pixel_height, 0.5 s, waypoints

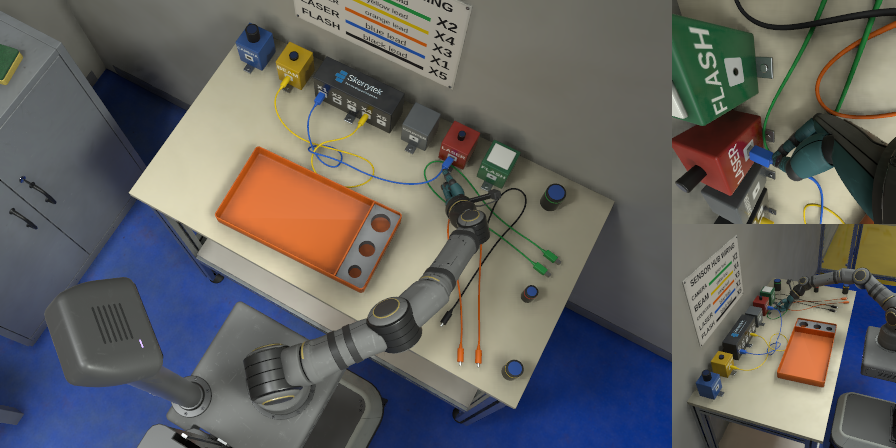R 211 1579 695, -28 4 96, 2 100 -4, 0, tips 11 36 102, 14 40 104, 6 36 56. Base. Camera 1619, -3 94 34, 100 3 0

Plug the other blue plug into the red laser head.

R445168041500500500501t506530481i508466475m500501497 B500500500
